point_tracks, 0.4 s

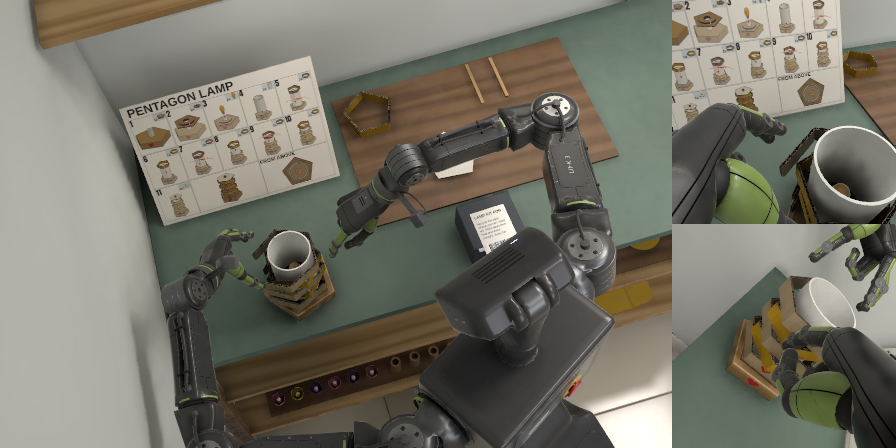R 47 29 1776, 3 47 88, -93 33 -15, 0, tips 33 78 95, 29 110 121, 6 40 65, -10 38 59, -22 38 54. L -165 72 1731, 63 20 75, 29 84 -46, 96, tips 15 10 124, 24 -103 125, 6 -104 125, -10 -40 66, -22 -39 59. Base. Camera 1740, -9 -46 -88
0: (357.8, 208.6, 1.670)
1: (362.6, 235.4, 1.777)
2: (353.5, 238.7, 1.774)
3: (0.033, 0.078, 0.095)
4: (0.029, 0.110, 0.121)
5: (0.006, 0.040, 0.065)
6: (-0.010, 0.038, 0.059)
7: (-0.022, 0.038, 0.054)
10: (207.2, 248.7, 1.641)
11: (259.0, 284.9, 1.705)
12: (244.6, 234.8, 1.758)
13: (0.015, 0.010, 0.124)
14: (0.024, -0.103, 0.125)
15: (0.006, -0.104, 0.125)
16: (-0.010, -0.040, 0.066)
17: (-0.022, -0.039, 0.059)
base: (0.000, 0.000, 0.000)

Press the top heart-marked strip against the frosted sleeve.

0: (341.4, 198.9, 1.677)
1: (350.7, 224.3, 1.785)
2: (342.2, 228.9, 1.782)
5: (0.006, 0.040, 0.064)
10: (207.4, 249.3, 1.642)
11: (259.4, 285.3, 1.705)
12: (245.0, 235.2, 1.759)
14: (0.024, -0.103, 0.126)
17: (-0.021, -0.039, 0.059)
